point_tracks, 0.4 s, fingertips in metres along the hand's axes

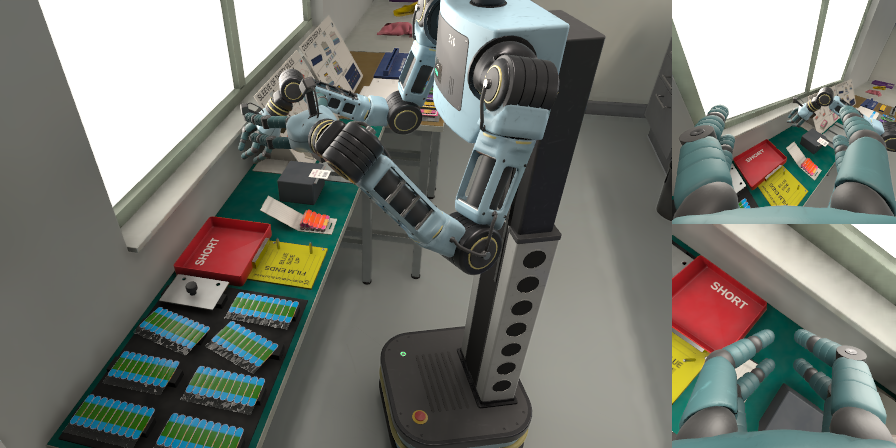R -233 -192 1393, -56 70 44, -35 -68 64, 20, tips 19 -17 131, 19 18 130, -19 19 131, -19 -19 131. L -87 -192 916, -51 -40 76, 85 -40 36, 112, tips 19 66 131, 19 -66 131, -19 -66 131, -19 66 131. Base. Camera 1675, -3 -80 -60
0: (271.1, 116.5, 1.341)
1: (250.4, 156.1, 1.380)
2: (246.8, 147.4, 1.406)
3 thumb: (0.019, -0.017, 0.131)
4 index: (0.019, 0.018, 0.130)
5 middle: (-0.019, 0.019, 0.131)
6 ring: (-0.019, -0.019, 0.131)
10: (318.5, 133.2, 0.825)
11: (317.7, 103.4, 0.940)
12: (252.3, 127.2, 0.893)
13 thumb: (0.019, 0.066, 0.131)
14 index: (0.019, -0.066, 0.131)
15 middle: (-0.019, -0.066, 0.131)
16 ring: (-0.019, 0.066, 0.131)
base: (0.000, 0.000, 0.000)

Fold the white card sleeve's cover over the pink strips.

0: (268.9, 124.6, 1.345)
1: (257.4, 166.7, 1.393)
2: (252.6, 162.1, 1.405)
3 thumb: (0.019, -0.013, 0.130)
4 index: (0.019, 0.011, 0.129)
5 middle: (-0.019, 0.011, 0.129)
6 ring: (-0.019, -0.012, 0.129)
10: (318.4, 133.3, 0.825)
11: (317.6, 103.4, 0.940)
12: (252.2, 127.2, 0.893)
